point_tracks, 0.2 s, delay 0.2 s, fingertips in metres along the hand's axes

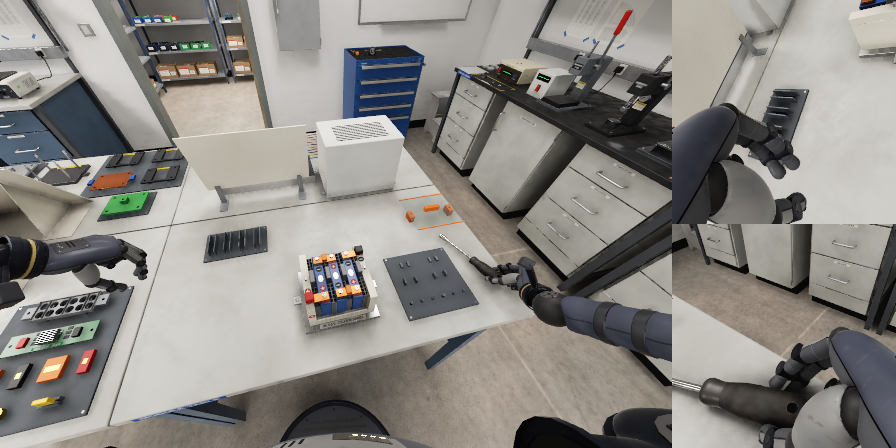R 492 158 740, -34 15 93, 84 -40 37, 29, tips 15 23 125, 24 68 126, 6 68 126, -10 40 66, -21 39 60. L -418 112 482, 0 68 74, -53 62 -57, 19, tips 15 -30 124, 24 -64 125, 7 -64 125, -10 -40 66, -22 -39 60. Base. Camera 675, 0 -67 -74
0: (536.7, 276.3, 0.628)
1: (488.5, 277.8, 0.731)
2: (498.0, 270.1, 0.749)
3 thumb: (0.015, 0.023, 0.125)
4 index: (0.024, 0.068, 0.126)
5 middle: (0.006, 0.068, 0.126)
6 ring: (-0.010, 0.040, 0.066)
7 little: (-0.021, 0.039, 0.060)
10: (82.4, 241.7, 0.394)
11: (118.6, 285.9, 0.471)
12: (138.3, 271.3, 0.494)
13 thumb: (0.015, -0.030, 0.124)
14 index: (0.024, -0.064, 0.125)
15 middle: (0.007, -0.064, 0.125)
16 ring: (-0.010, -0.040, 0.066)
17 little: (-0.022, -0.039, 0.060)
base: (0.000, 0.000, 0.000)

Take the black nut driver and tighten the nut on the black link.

0: (537.8, 275.1, 0.624)
1: (490.9, 275.5, 0.730)
2: (497.1, 270.5, 0.742)
3 thumb: (0.016, 0.038, 0.121)
4 index: (0.023, 0.063, 0.125)
5 middle: (0.006, 0.064, 0.124)
6 ring: (-0.010, 0.040, 0.062)
7 little: (-0.020, 0.039, 0.056)
10: (82.3, 241.7, 0.394)
11: (118.4, 285.9, 0.471)
12: (138.3, 271.2, 0.494)
15 middle: (0.007, -0.063, 0.125)
17 little: (-0.021, -0.039, 0.060)
